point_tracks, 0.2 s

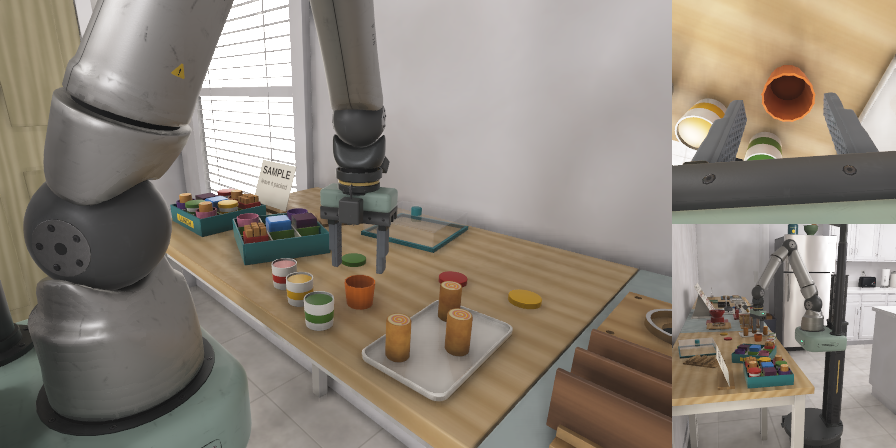R 36 60 660, 1 95 32, 93 11 -36, 64. Base. Camera 339, -1 -95 -31
0: (357.9, 187.9, 0.621)
1: (333.5, 256.6, 0.675)
2: (382.7, 264.1, 0.644)
base: (0.000, 0.000, 0.000)

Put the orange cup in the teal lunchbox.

0: (359.1, 192.3, 0.619)
1: (334.6, 261.0, 0.673)
2: (384.0, 268.6, 0.642)
